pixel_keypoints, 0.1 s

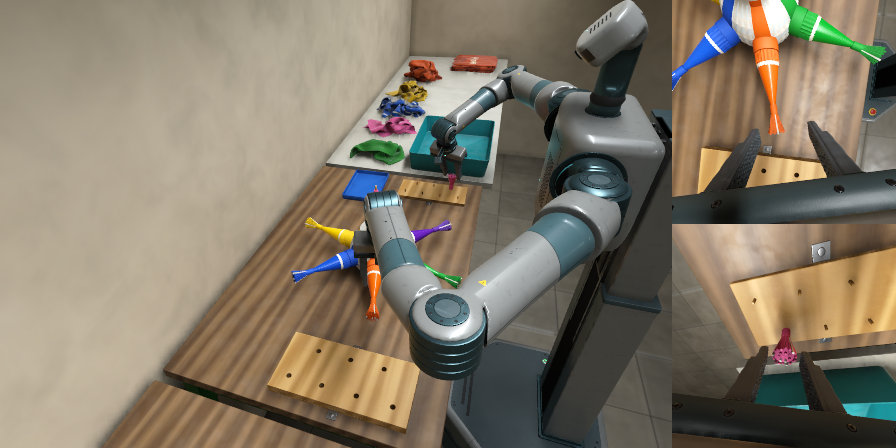R 467 -200 1662, 34 49 80, -76 -35 54, 48. L 115 143 1051, 7 68 73, 99 1 -10, 71. Base. Camera 930, -5 -81 -59

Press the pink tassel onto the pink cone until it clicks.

R611400505623430505608423505 L538547467558597462521589475 B500500500
